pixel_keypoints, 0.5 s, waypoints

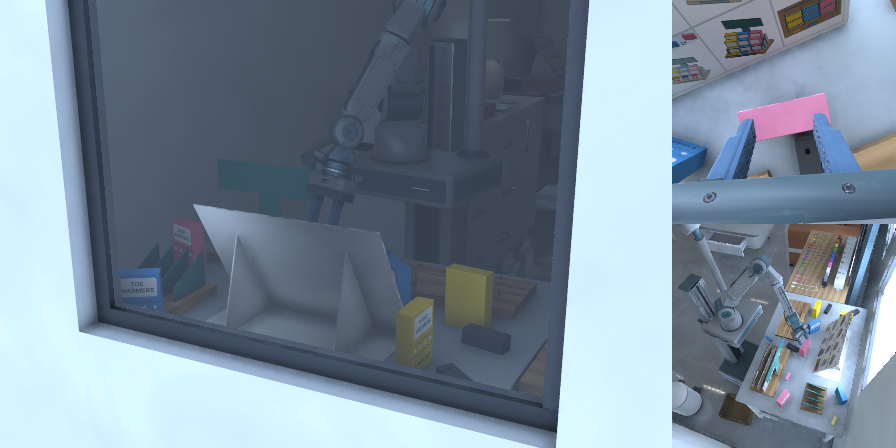R -35 12 1914, -26 97 2, -68 -20 70, 50. Base. Camera 1507, -1 -96 -29

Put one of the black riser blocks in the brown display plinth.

R528449517525529514501520512 B500500500
